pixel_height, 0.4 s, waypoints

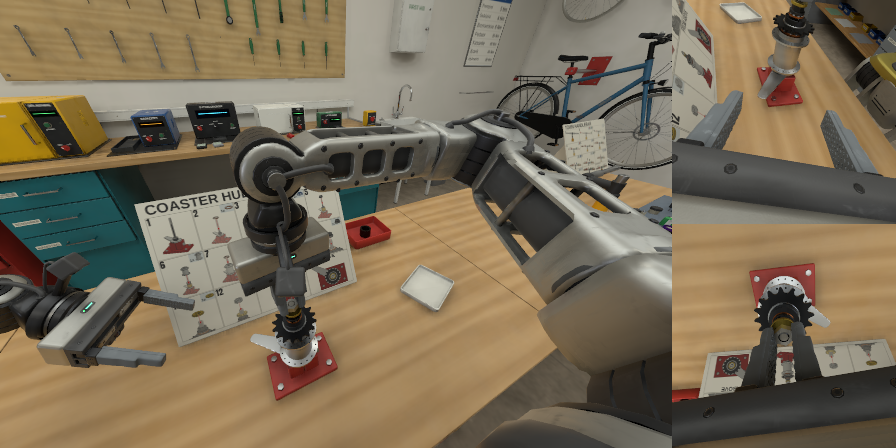R -67 282 211, 0 100 0, -85 0 -53, 16. L -258 334 200, 93 37 5, 6 0 -100, 79. Base. Camera 475, 0 56 83, 100 0 0

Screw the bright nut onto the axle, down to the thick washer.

R290301192500609500493 L172328141500500500500 B500500500
